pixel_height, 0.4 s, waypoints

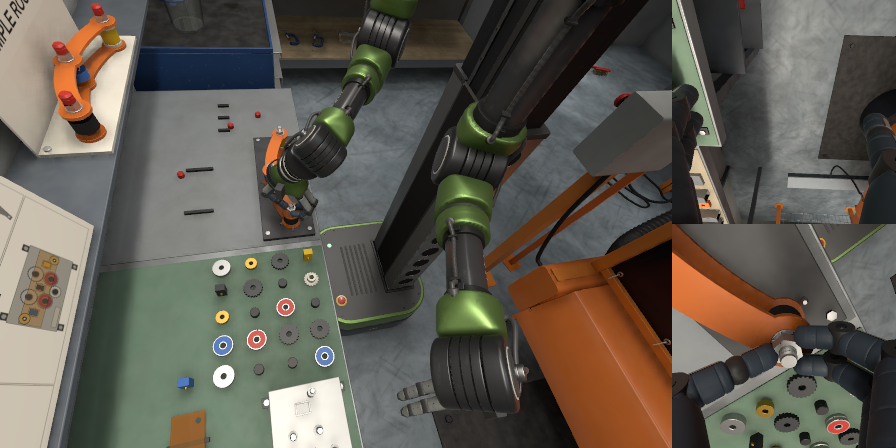R -33 639 428, 6 100 -2, 95 -6 -32, 10, tips 0 -13 126, 12 15 129, -12 13 129. L 257 571 33, -1 100 -9, 99 2 13, 126, tips 0 75 145, 12 -74 147, -12 -74 147. Base. Camera 702, 10 84 53, 99 -12 0

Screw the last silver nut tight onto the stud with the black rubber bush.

R289210063501557501490t500511494i500492496m500491496 L447396131500500500500 B500500500
